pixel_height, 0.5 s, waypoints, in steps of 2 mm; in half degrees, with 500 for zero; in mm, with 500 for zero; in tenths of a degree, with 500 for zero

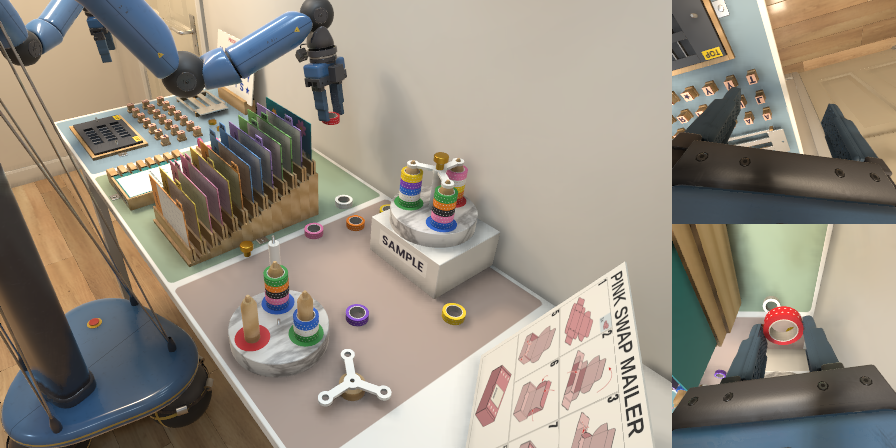R -6 501 1156, 15 98 -13, 65 0 76, 43. L -737 524 1676, 3 100 9, -22 -8 97, 94. Base. Camera 1573, 1 58 81, 100 -1 0

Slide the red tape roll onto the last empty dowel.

R341155530500515501495 L107051525 B500500500
